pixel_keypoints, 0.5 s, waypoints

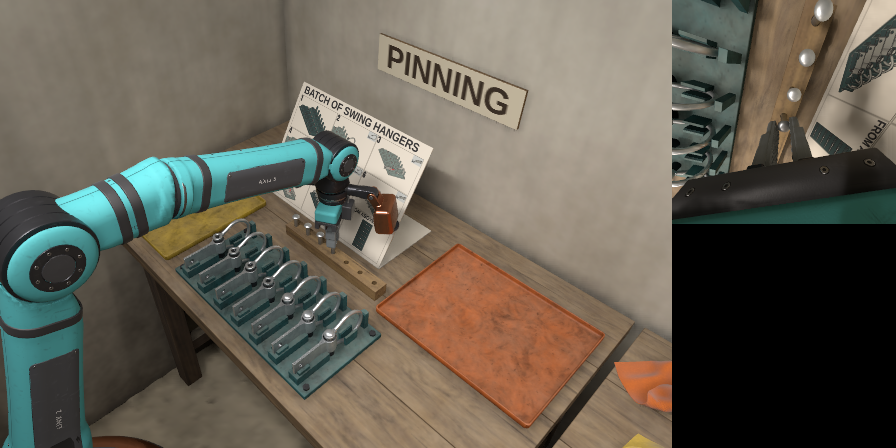R -7 33 1214, 0 75 66, 28 -64 72, 16. Base. Camera 900, 0 -75 -66

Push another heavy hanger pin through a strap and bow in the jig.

R493432466492502472494493463 B500500500
